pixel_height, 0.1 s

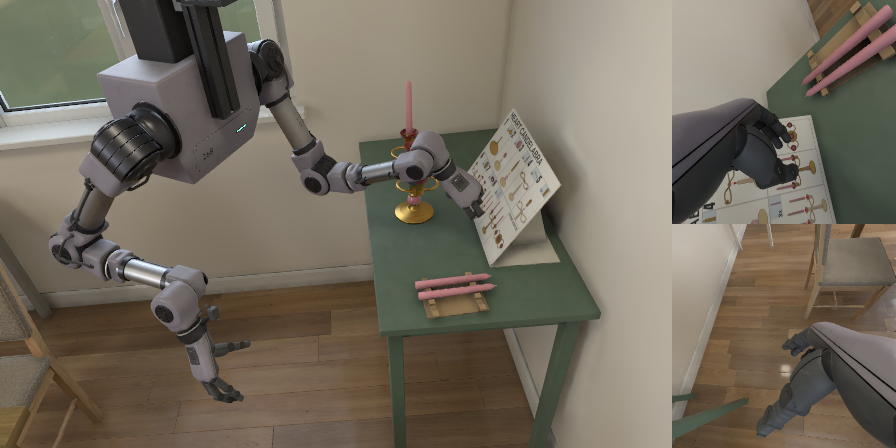R -315 963 710, 58 76 31, -18 48 -86, 96, tips 15 -12 123, 26 105 124, 5 106 125, -16 106 122, -40 102 103. L 269 880 1128, 33 85 42, -54 -20 82, 31, tips 15 -24 124, 23 -70 125, 5 -70 125, -11 -40 66, -27 -38 59. Base. Camera 1033, -6 62 78, 99 10 0

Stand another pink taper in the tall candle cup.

R240369070500500500500t500500500i500500500r500500500 L466224132491511512500t500500500i500500500m500500500r500500500l500500500
